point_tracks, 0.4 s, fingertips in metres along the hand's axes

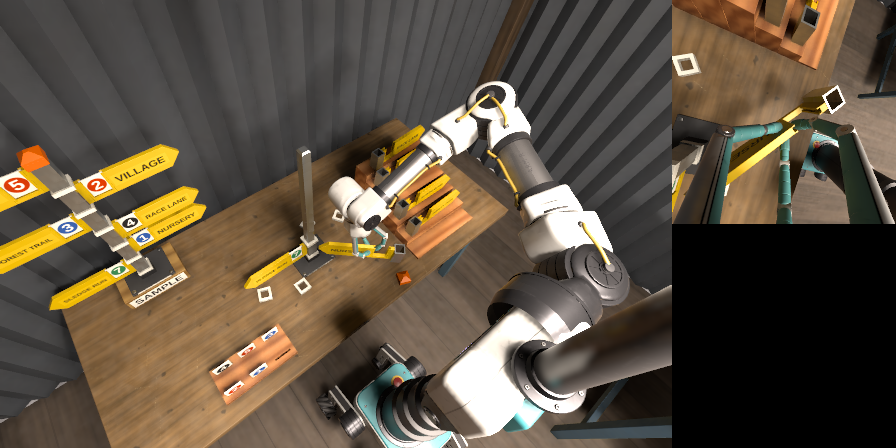R 105 76 1076, 27 49 83, 44 71 -56, 14, tips 0 -10 198, 15 10 199, -10 7 198. Base. Camera 1104, 3 -53 -84
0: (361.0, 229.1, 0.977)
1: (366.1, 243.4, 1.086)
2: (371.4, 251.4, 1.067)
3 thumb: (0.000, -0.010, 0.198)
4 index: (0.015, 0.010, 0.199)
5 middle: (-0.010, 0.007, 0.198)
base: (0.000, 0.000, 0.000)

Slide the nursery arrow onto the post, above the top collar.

0: (368.9, 198.5, 0.882)
1: (371.9, 221.3, 0.986)
2: (371.5, 227.3, 0.975)
3 thumb: (0.000, 0.008, 0.192)
4 index: (-0.006, -0.002, 0.190)
5 middle: (0.012, -0.009, 0.187)
